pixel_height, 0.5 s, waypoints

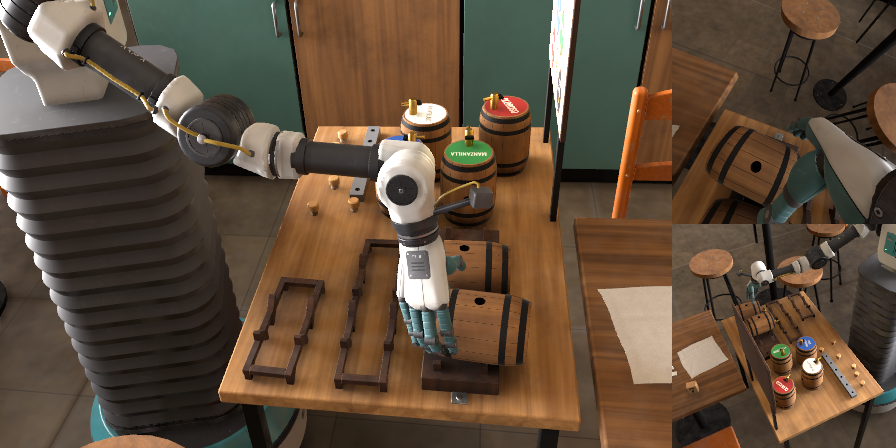R 106 774 791, 38 87 31, -24 42 -88, 96, tips 15 -20 118, 21 114 120, 4 114 121, -13 115 117, -28 112 97. Base. Camera 918, -6 60 79, 100 10 0

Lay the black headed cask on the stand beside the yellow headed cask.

R453306145500500500500i500499500m500500500r500500500l500500500 B500500500
